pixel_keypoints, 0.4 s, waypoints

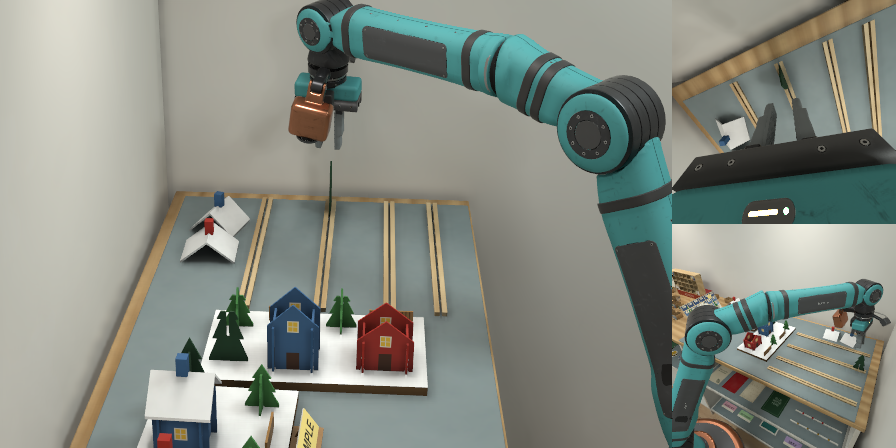R -13 -149 1997, 0 84 54, 98 11 -17, 24. Base. Camera 893, 2 -90 -44

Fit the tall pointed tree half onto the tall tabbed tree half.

R495300514483387513507388516 B500500500
